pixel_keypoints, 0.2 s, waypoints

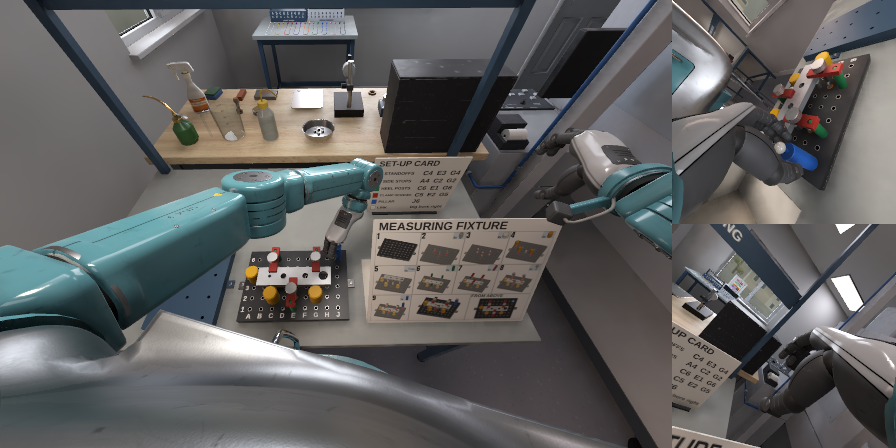R 378 -94 413, 14 6 99, 20 -98 3, 65, tips 15 6 125, 24 87 125, 7 87 126. L 3 66 655, -1 60 80, 49 -70 52, 38, tips 15 -20 124, 24 -73 125, 7 -73 125. Base. Head 14 53. Camera 660, 0 -60 -80

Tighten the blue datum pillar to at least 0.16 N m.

R777380502703457500711385503t500500500i500500500m500500500 L500486463505513472493539464t500500500i500500500m500500500 B500500500
